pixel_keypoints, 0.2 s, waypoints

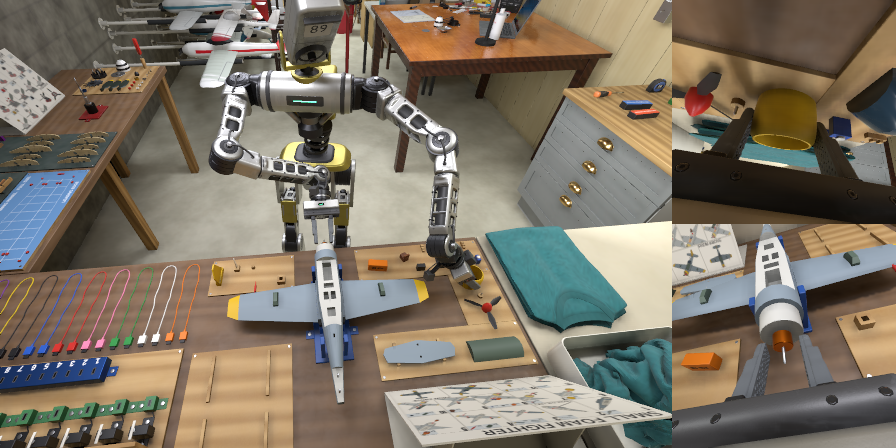R -38 48 1001, 9 97 -23, -100 7 -7, 36. L 409 157 986, 64 47 61, -10 -73 68, 65. Base. Camera 851, 0 -69 -72

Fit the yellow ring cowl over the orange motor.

R483457508495511508478513508 L616551502628561498637591505 B500500500
